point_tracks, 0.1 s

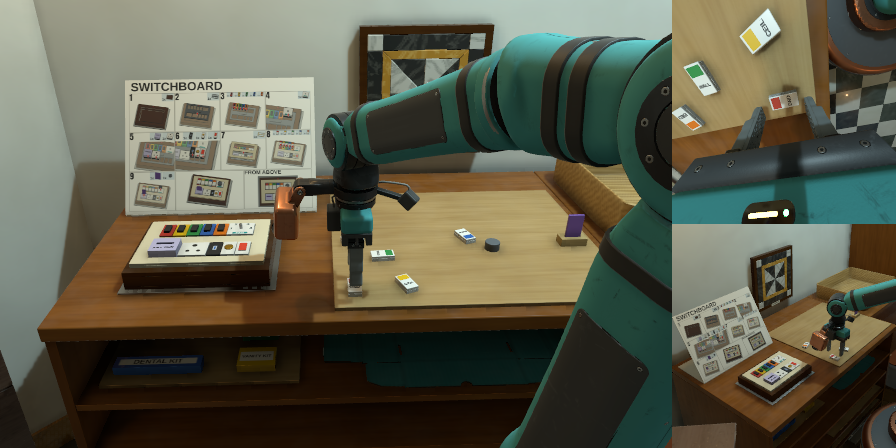R 32 74 925, 1 89 46, 2 46 -89, 55. Camera 1318, -1 -89 -46
0: (354.7, 202.1, 0.870)
1: (353.1, 255.9, 0.958)
2: (355.5, 279.8, 0.891)

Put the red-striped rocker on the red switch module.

0: (354.5, 204.4, 0.872)
1: (352.9, 257.9, 0.960)
2: (355.5, 281.8, 0.893)
